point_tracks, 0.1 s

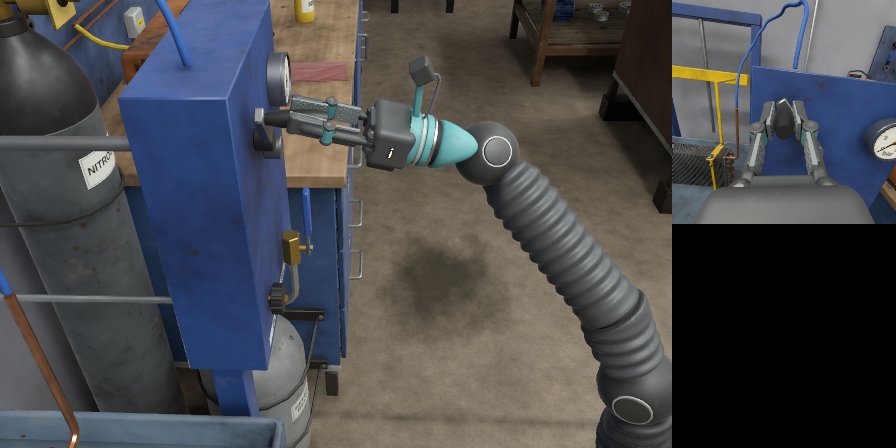R -41 -130 726, -98 -18 -12, 5 -73 68, 23. Camera 1711, -3 -79 -61
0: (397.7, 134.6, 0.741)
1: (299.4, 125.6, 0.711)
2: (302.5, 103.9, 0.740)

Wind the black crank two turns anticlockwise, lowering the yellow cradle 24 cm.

0: (397.9, 149.1, 0.740)
1: (300.0, 139.5, 0.718)
2: (301.3, 126.5, 0.729)
